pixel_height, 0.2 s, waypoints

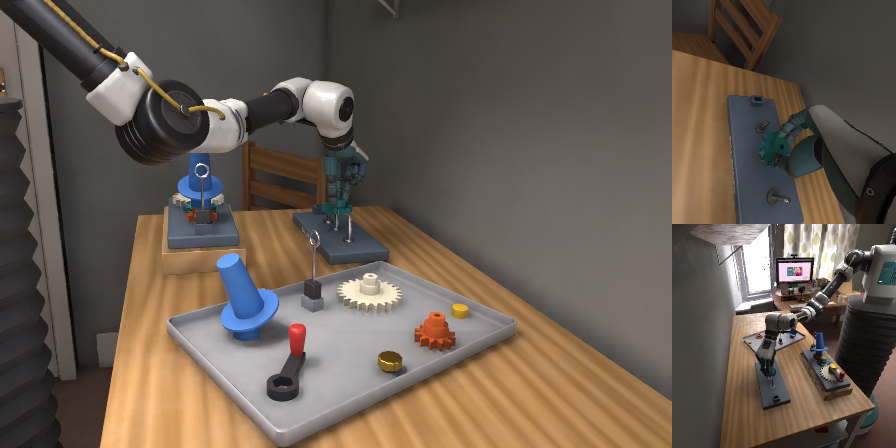R 14 262 1041, 1 100 1, 33 -1 94, 22, tips 15 29 124, 23 67 125, 5 65 125, -10 43 55, -22 42 51. Base. Camera 354, 1 29 96, 100 -4 0

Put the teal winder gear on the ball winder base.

R336199087500500500485t504533486i498479492m500484494r500500500l500500500 B500500500
